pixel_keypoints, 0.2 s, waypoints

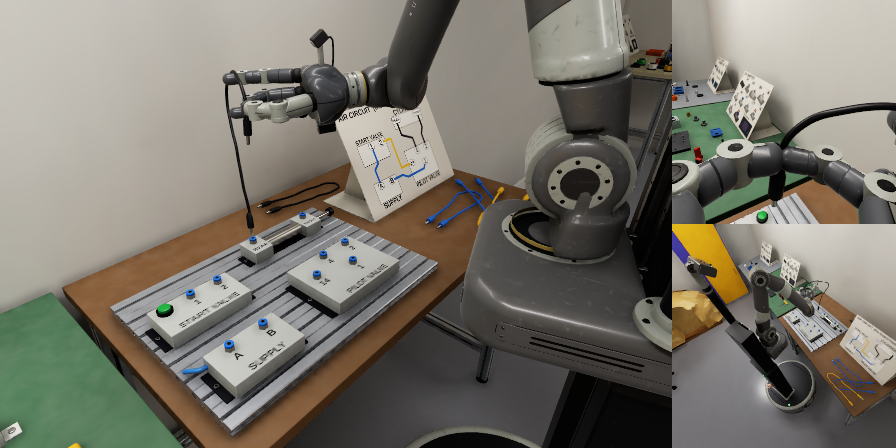R -150 -190 720, -95 22 -22, -30 -45 84, 0, tips 0 -12 158, 30 94 176, 0 6 159, -30 95 176. Base. Camera 590, -1 -87 -50

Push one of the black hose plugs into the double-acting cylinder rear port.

R477351544411372543409365547t500514491i500500500m500478485r500501500 B500500500
